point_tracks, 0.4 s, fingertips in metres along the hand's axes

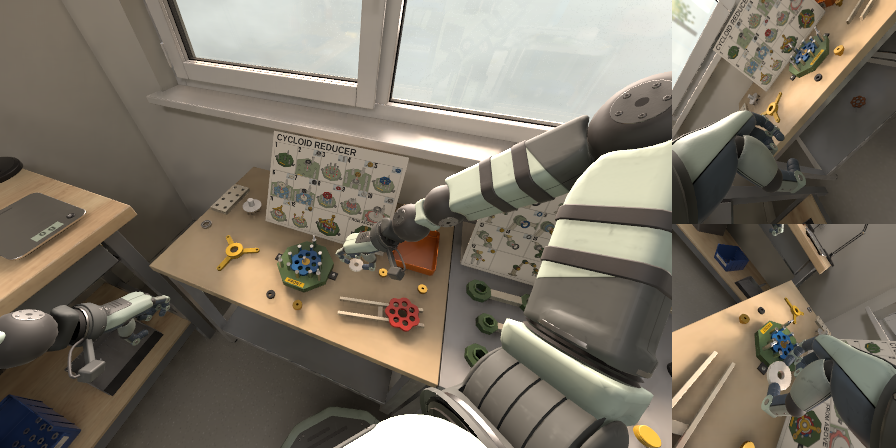R 48 101 614, 1 68 73, -93 -26 26, 19, tips 14 17 91, 14 59 92, 5 38 52, -8 36 47. L -375 209 524, 0 68 73, -37 68 -63, 18, tips 13 -18 91, 14 -61 92, 5 -36 62, -8 -34 55. Base. Head -24 47. Camera 649, 0 -68 -74
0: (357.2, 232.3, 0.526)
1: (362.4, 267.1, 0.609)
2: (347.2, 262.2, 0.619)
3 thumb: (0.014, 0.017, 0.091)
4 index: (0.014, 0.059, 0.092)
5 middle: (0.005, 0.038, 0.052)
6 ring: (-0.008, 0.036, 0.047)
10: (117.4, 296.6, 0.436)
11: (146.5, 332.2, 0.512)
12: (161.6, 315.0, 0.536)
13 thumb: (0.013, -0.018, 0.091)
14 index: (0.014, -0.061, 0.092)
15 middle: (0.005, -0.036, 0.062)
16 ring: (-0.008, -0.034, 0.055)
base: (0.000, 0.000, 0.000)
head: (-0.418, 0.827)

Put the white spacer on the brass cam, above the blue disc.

0: (315.7, 234.4, 0.568)
1: (323.3, 264.8, 0.655)
2: (314.2, 263.9, 0.657)
3 thumb: (0.014, 0.024, 0.089)
4 index: (0.015, 0.053, 0.090)
5 middle: (0.005, 0.037, 0.053)
10: (116.9, 296.7, 0.436)
11: (146.3, 332.2, 0.512)
12: (161.2, 315.1, 0.536)
16 ring: (-0.008, -0.034, 0.056)
